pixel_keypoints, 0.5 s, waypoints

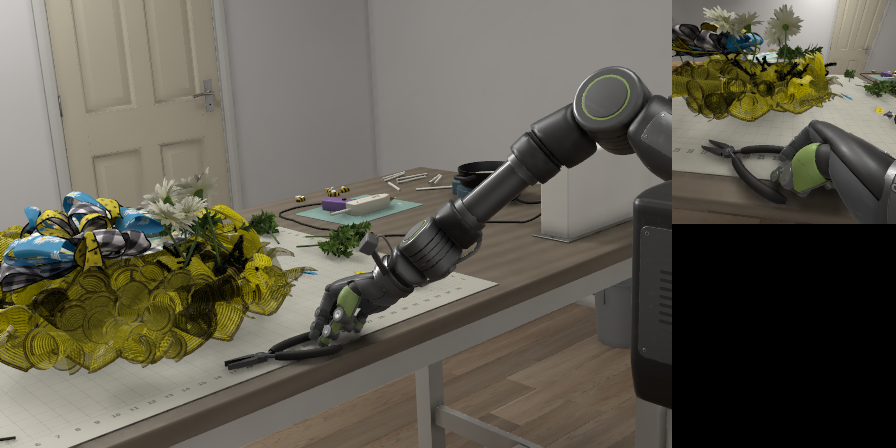R -22 163 1294, -52 85 -9, -43 -16 89, 6, tips 16 35 113, 19 65 113, 6 50 71, -12 46 64, -26 44 58. Camera 1415, -7 -97 -25

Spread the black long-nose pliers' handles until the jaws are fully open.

R524560505492672492475657513t500480500i498522500m500500500r500500500l500500500
